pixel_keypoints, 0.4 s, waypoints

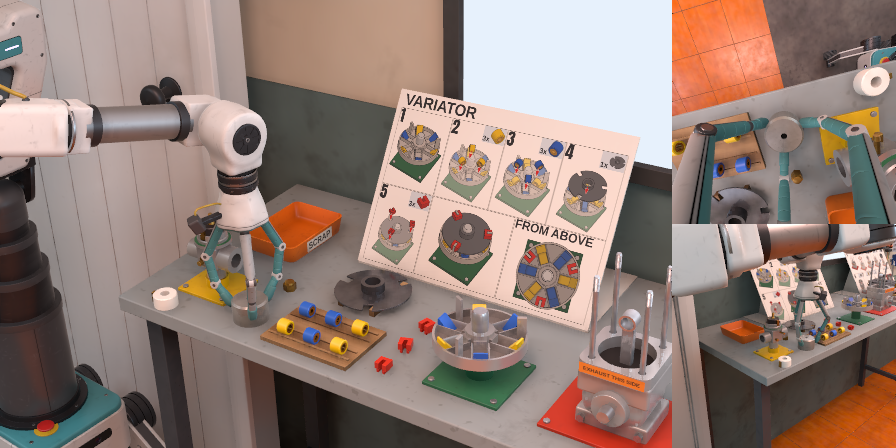R -135 123 1758, 5 88 47, -18 -45 87, 52, tips 0 -33 198, 28 16 199, -27 16 199. Camera 952, -5 -88 -47

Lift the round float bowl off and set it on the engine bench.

R406504496416623495410585498t500497500i503502500m497502500
